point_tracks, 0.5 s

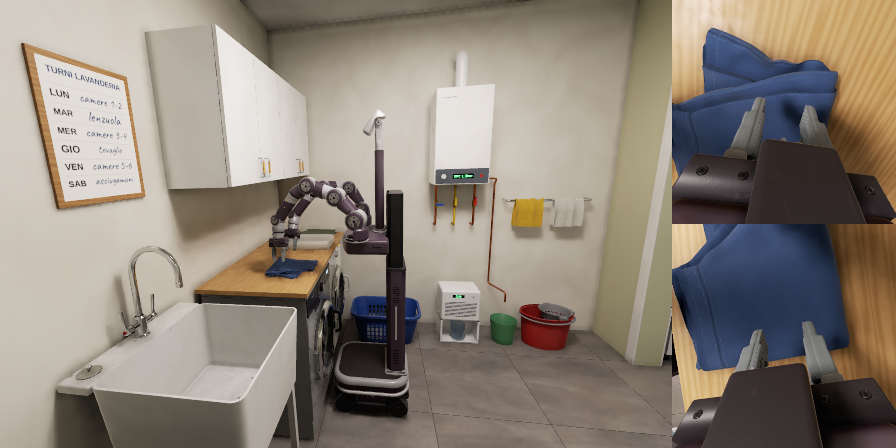R -287 154 1899, -6 93 -36, -99 1 17, 41. L -324 202 1703, 2 100 3, -99 1 14, 41. Base. Camera 1484, -3 -98 -19
0: (291.6, 229.5, 1.942)
1: (294.2, 247.4, 1.894)
2: (284.9, 247.3, 1.904)
10: (277.3, 237.5, 1.699)
11: (272.7, 258.6, 1.707)
12: (283.0, 258.6, 1.698)
base: (0.000, 0.000, 0.000)

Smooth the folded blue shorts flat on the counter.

0: (282.7, 230.3, 1.960)
1: (286.3, 247.7, 1.907)
2: (275.0, 247.9, 1.919)
10: (267.4, 238.9, 1.692)
11: (261.4, 260.3, 1.695)
12: (274.3, 260.1, 1.687)
